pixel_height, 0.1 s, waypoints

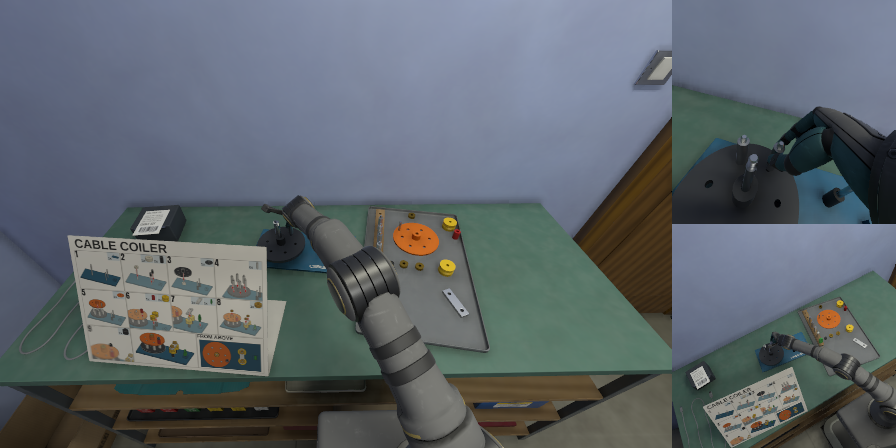R -143 586 648, -41 89 18, 32 -4 95, 4, tips 13 26 105, 13 49 106, 5 37 56. Base. Camera 676, 0 68 74, 100 0 0

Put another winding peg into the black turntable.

R289222088500500500496t501506499i501494498m500500500 B500500500
